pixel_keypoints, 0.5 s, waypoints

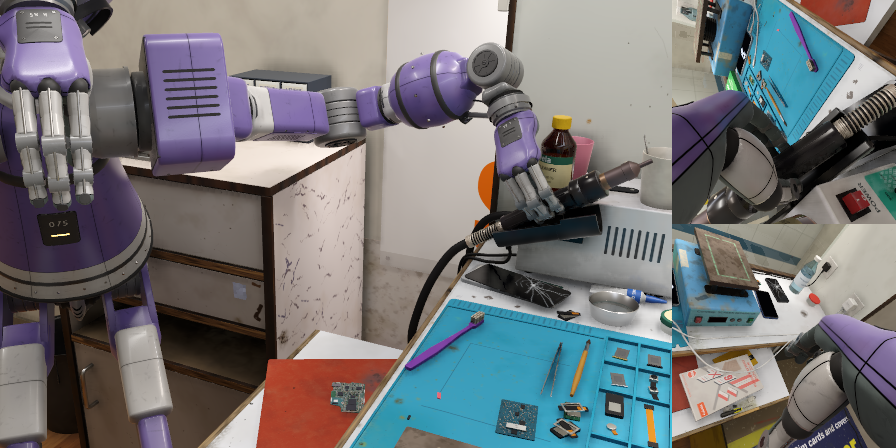R -227 -46 594, -1 93 35, 34 34 -88, 96, tips 15 -12 123, 21 106 124, 4 106 125, -13 107 122. L 305 -25 1005, 57 79 21, 37 -48 80, 26, tips 16 -28 123, 21 -69 125, 4 -69 124, -13 -69 122. Camera 1240, 1 -93 -36

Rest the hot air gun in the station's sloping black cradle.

R221208500 L661375497706463500701487495t500504500i500497500m500497500r500496500
